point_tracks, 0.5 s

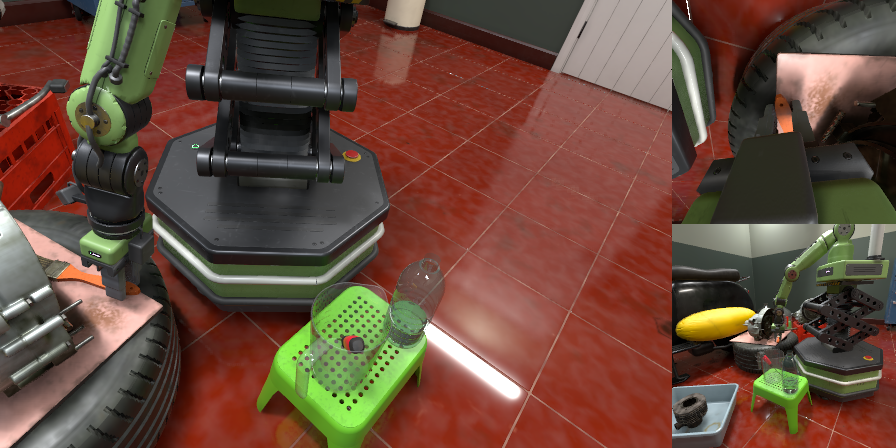R -338 95 639, -26 76 60, -22 56 -80, 24. Camera 798, 12 -73 -67
0: (117.2, 226.1, 0.567)
1: (130.9, 273.9, 0.656)
2: (112.8, 292.7, 0.621)

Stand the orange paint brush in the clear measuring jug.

0: (115.1, 214.6, 0.554)
1: (124.5, 269.8, 0.634)
2: (116.1, 278.3, 0.618)
